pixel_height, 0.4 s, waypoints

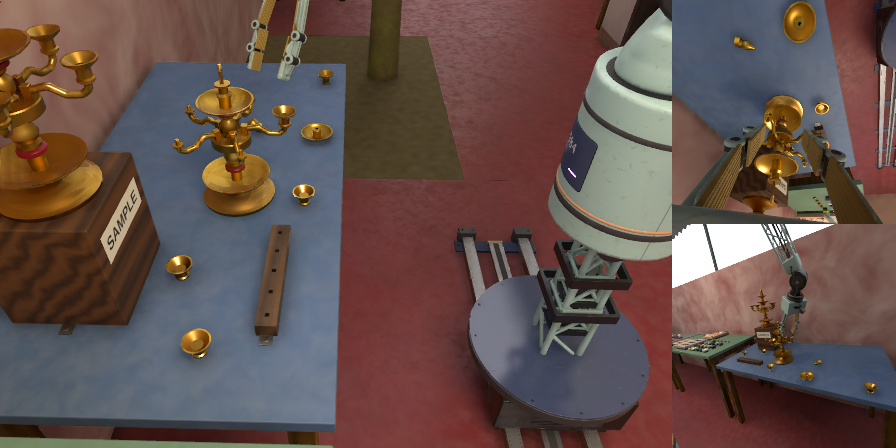R -148 509 1099, -29 86 -42, 83 1 -56, 72. Base. Camera 784, 0 67 74, 100 0 0

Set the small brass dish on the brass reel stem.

R301088168501490499537 B500500500
